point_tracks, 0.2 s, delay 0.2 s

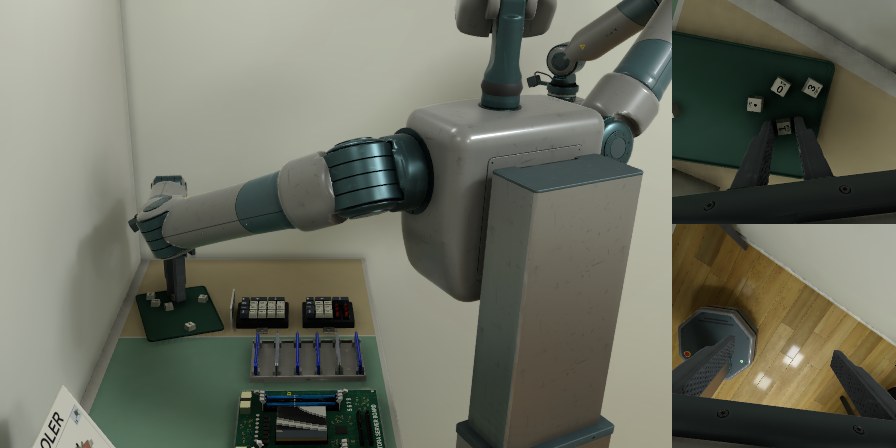R 505 -127 1830, -2 93 38, 89 -16 43, 128. L -381 165 1865, -2 92 38, -63 -30 71, 28. Base. Camera 889, 2 -93 -38
0: (557.5, 118.9, 1.785)
1: (526.1, 173.0, 1.798)
2: (574.7, 165.0, 1.862)
10: (172.1, 246.2, 1.820)
11: (170.5, 288.5, 1.882)
12: (180.2, 295.9, 1.848)
base: (0.000, 0.000, 0.000)

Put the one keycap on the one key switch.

0: (557.6, 118.9, 1.785)
1: (526.2, 173.0, 1.798)
2: (574.8, 165.1, 1.862)
10: (172.2, 246.4, 1.820)
11: (171.8, 289.7, 1.878)
12: (178.9, 295.1, 1.853)
